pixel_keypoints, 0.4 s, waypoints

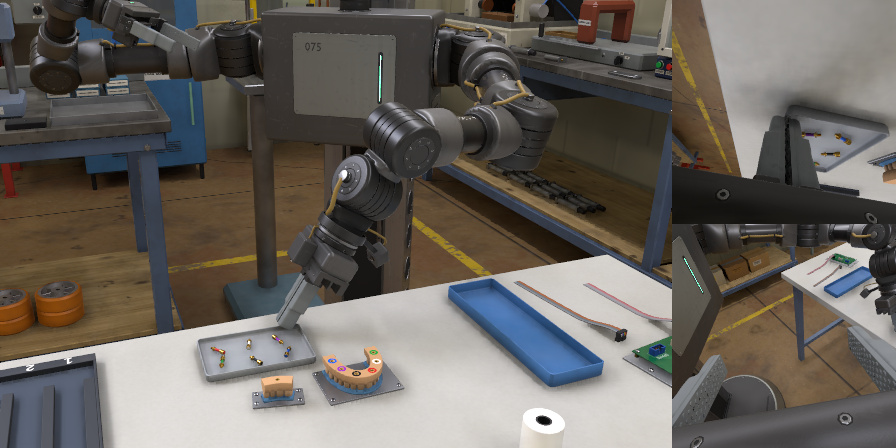R -272 -315 1179, 89 46 -2, -15 27 -95, 110. L -66 128 922, -52 85 14, 32 34 -88, 2. Camera 480, 0 -93 -37

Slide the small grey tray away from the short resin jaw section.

R285184500 L559492589528606572517596571
